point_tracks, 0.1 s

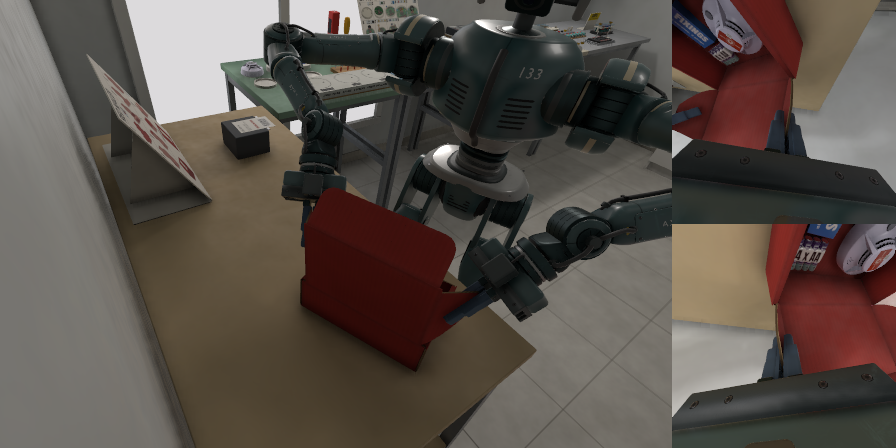R -49 31 662, -11 99 -10, 99 11 -5, 2. L 175 136 563, -76 60 25, 31 68 -67, 2. Base. Camera 620, 8 -75 -66
0: (315.5, 174.9, 0.675)
1: (301.6, 239.5, 0.663)
2: (313.8, 240.9, 0.662)
10: (519.8, 267.8, 0.533)
11: (453.8, 318.7, 0.555)
12: (446.2, 306.4, 0.570)
base: (0.000, 0.000, 0.000)

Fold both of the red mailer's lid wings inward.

0: (331.2, 178.6, 0.669)
1: (306.2, 240.5, 0.663)
2: (316.5, 243.7, 0.658)
10: (503.5, 254.8, 0.553)
11: (450.1, 314.7, 0.565)
12: (441.1, 304.9, 0.577)
